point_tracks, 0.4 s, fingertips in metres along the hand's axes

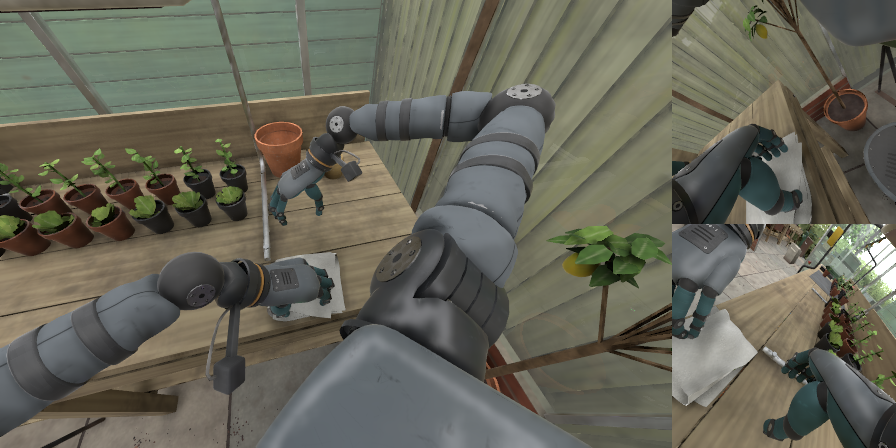R -83 -21 532, 0 64 77, -95 24 -20, 70, tips 15 4 125, 21 89 125, 4 89 125, -13 90 122, -27 90 109. L -61 155 427, -2 56 83, -93 29 -22, 58, tips 15 -11 125, 21 -83 126, 4 -84 125, -13 -85 122, -27 -85 110. Camera 466, 0 -64 -77
0: (293.1, 173.3, 0.440)
1: (318.4, 209.9, 0.541)
2: (281.3, 218.6, 0.523)
3 thumb: (0.015, 0.004, 0.125)
4 index: (0.021, 0.089, 0.125)
5 middle: (0.004, 0.089, 0.125)
6 ring: (-0.013, 0.090, 0.122)
7 little: (-0.027, 0.090, 0.109)
10: (294.9, 282.4, 0.328)
11: (282.8, 311.8, 0.418)
12: (322.2, 296.8, 0.435)
13 thumb: (0.015, -0.011, 0.125)
14 index: (0.021, -0.083, 0.126)
15 middle: (0.004, -0.084, 0.125)
16 ring: (-0.013, -0.085, 0.122)
17 little: (-0.027, -0.085, 0.110)

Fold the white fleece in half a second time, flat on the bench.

0: (293.0, 173.2, 0.440)
1: (318.4, 209.8, 0.541)
2: (281.1, 218.6, 0.523)
7 little: (-0.028, 0.092, 0.108)
10: (295.8, 285.9, 0.340)
11: (283.9, 314.1, 0.430)
12: (323.3, 299.2, 0.447)
13 thumb: (0.015, -0.009, 0.125)
14 index: (0.021, -0.085, 0.125)
15 middle: (0.004, -0.084, 0.126)
17 little: (-0.028, -0.088, 0.109)
